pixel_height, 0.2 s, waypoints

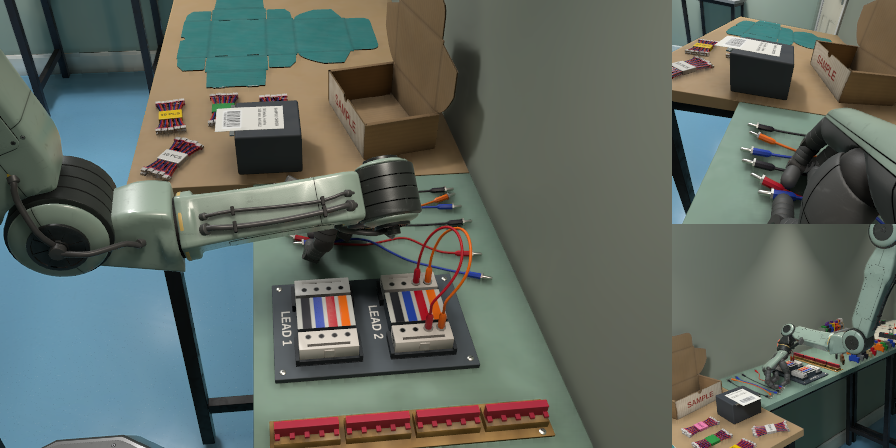R -32 635 722, -41 91 6, 16 0 99, 1, tips 23 41 128, 24 70 131, 8 54 76, -13 52 67. Base. Camera 633, 0 64 77, 100 -1 0

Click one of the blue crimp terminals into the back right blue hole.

R310243000500500500499t500505498i501494497m500499501r500500500 B500500500
